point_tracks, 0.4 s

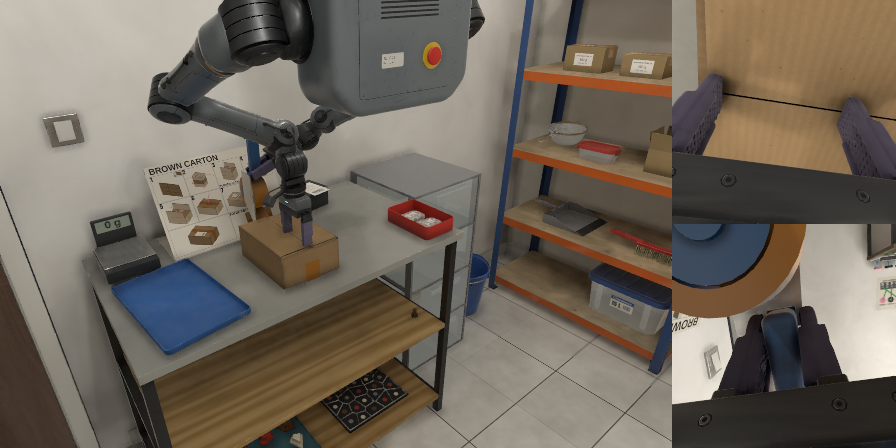R -253 -157 1401, -76 58 -31, 59 40 -70, 26. L -110 30 1301, 3 90 44, -59 -34 73, 94. Base. Camera 714, -3 -90 -44
0: (283.3, 150.6, 1.438)
1: (248.8, 169.1, 1.417)
2: (255.8, 173.9, 1.385)
10: (293.0, 194.3, 1.248)
11: (285.8, 226.5, 1.342)
12: (307.2, 240.8, 1.259)
base: (0.000, 0.000, 0.000)

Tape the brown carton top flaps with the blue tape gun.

0: (283.0, 138.1, 1.417)
1: (250.4, 158.4, 1.386)
2: (253.5, 160.2, 1.372)
10: (292.9, 194.8, 1.248)
11: (285.8, 227.1, 1.342)
12: (307.2, 241.3, 1.259)
